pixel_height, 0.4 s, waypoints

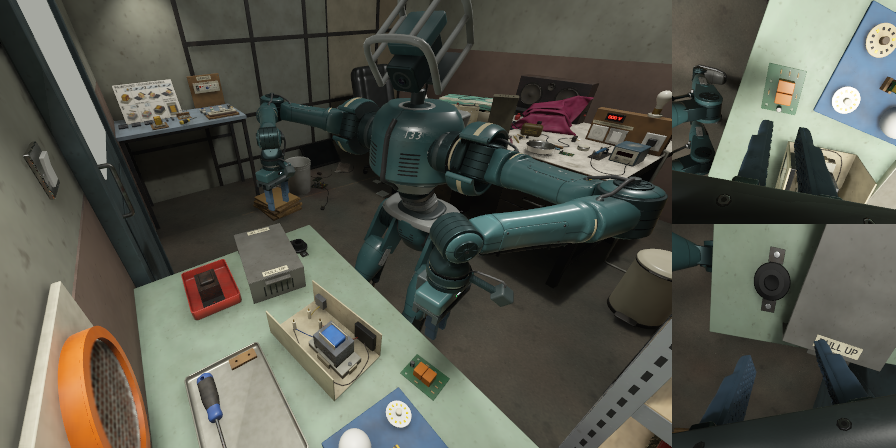R -200 493 864, 0 100 -1, -55 -1 -84, 56. L 172 491 374, 1 100 0, -73 0 -68, 22. Base. Camera 662, -2 56 83, 100 3 0

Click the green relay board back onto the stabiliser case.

R278201170500500500500 L435326171500500500500 B502495510
